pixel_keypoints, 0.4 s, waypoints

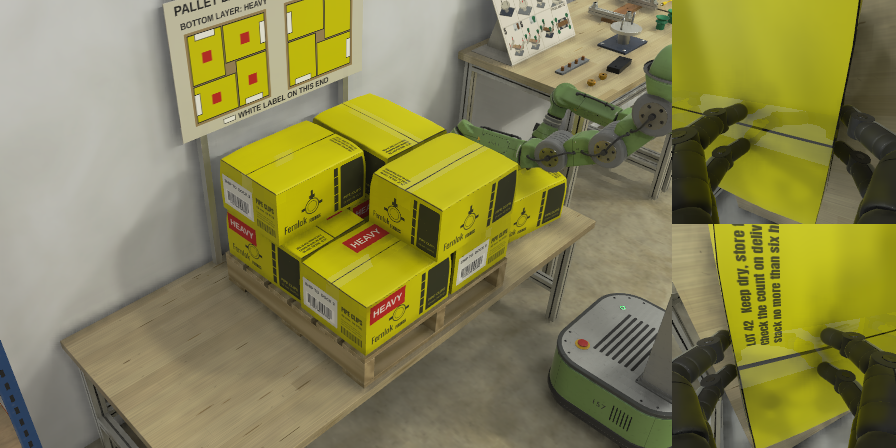R 682 -207 2550, -32 87 37, -75 0 -66, 79, tips 19 -54 146, 18 41 146, -18 41 146, -18 -55 146. L 483 -124 2441, 33 60 73, -75 63 -18, 81, tips 20 56 145, 18 -41 147, -18 -41 146, -18 57 145. Base. Camera 1529, 0 -80 -60

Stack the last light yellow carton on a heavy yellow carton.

R705366498698414496683411498t500517501i500500500m500500500r500511501 L639407503637454504656429503t500485502i500500500m500501500r500487501 B500500500
